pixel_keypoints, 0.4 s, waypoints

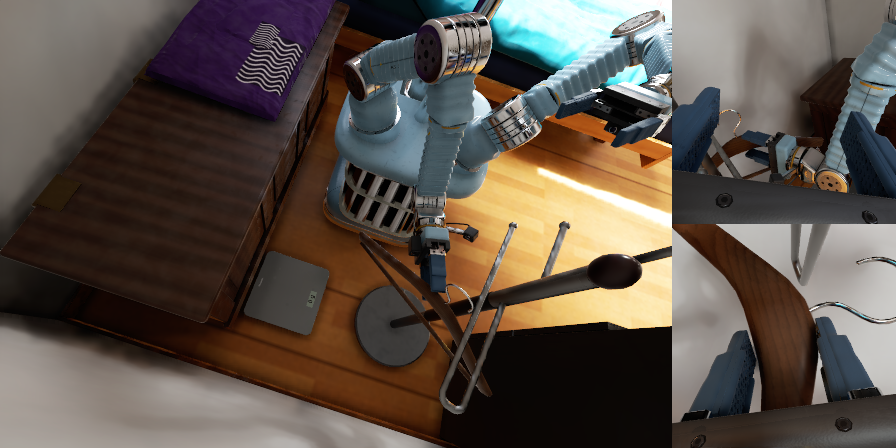R 197 134 627, -9 86 -50, 4 -50 -87, 48. L 431 -171 524, -91 34 -22, -40 -65 65, 94. Camera 733, 15 -37 -91

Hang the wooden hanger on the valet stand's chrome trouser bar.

R600535503599620496608608510 L803319500724326500787370500
